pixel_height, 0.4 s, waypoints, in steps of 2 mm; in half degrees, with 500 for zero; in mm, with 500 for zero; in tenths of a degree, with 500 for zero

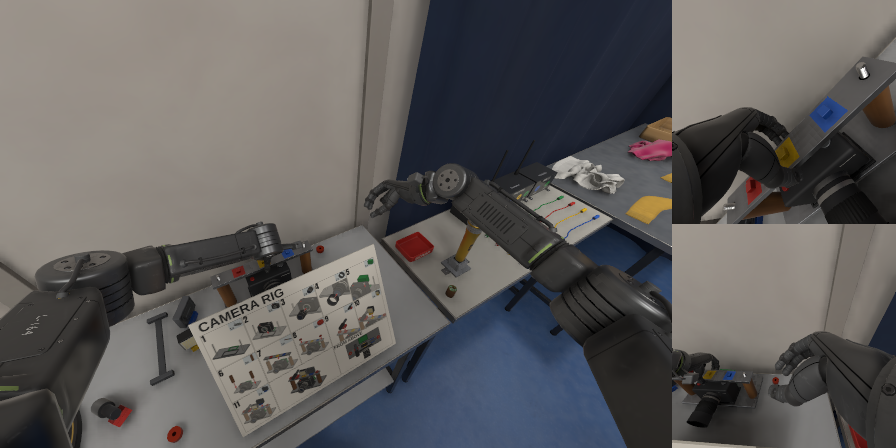R 88 435 500, -66 73 -17, -24 1 97, 20, tips 12 23 105, 20 55 105, 5 56 105, -9 33 56, -19 34 49. L -206 622 482, -10 99 -6, 45 -1 -90, 40, tips 13 -13 104, 20 -66 106, 5 -65 105, -8 -36 47, -18 -35 43. Base. Camera 1555, 0 70 72, 100 0 0

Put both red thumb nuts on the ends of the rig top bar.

R371208560t499500499i500500500m500499500r500501499l500500499 L263261466500500500516t500508500i500493500m501492500r500502506l500501503 B500500500
